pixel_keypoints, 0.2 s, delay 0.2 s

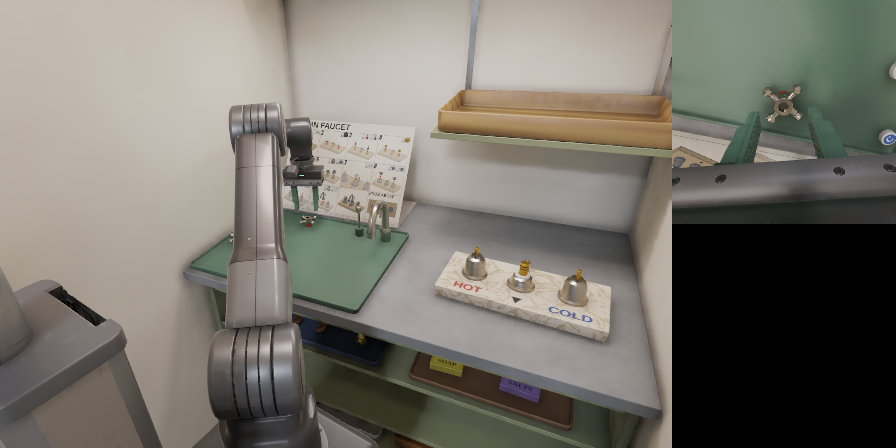R -88 -54 1254, 5 88 47, -99 -2 15, 47. Camera 609, -6 -88 -47

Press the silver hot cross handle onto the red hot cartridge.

R468431513482486512461485512
